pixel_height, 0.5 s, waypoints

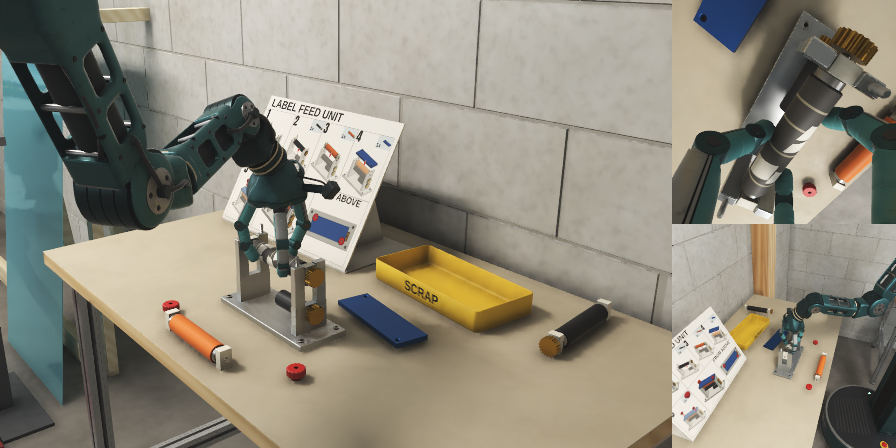R -90 443 1104, 2 100 3, -77 4 -64, 57, tips 0 -19 155, 40 23 153, -39 23 153. Base. Camera 552, 0 33 94, 100 0 0

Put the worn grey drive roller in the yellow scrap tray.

R291217181500507500485t500511496i494497499m505497499 B500500500
